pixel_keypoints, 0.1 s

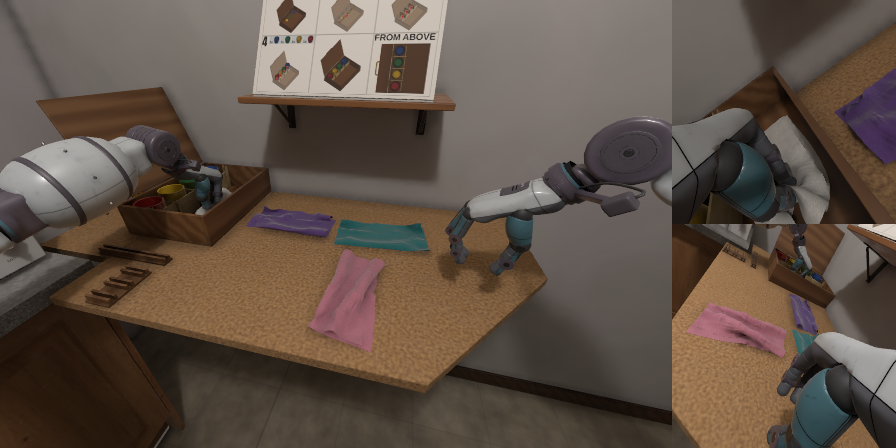R 269 66 502, 0 85 53, -80 -32 51, 40, tips 21 28 153, 30 88 155, 6 88 154. L -378 -50 831, -2 85 53, -24 51 -82, 0, tips 20 -44 154, 30 -61 154, 6 -59 154. Base. Head 10 32. Camera 1326, 0 -85 -52

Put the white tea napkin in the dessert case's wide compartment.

R661466501t500500500i500500500m500500500 L369420501t502482495i499511496m500503499 B500500500 E499500
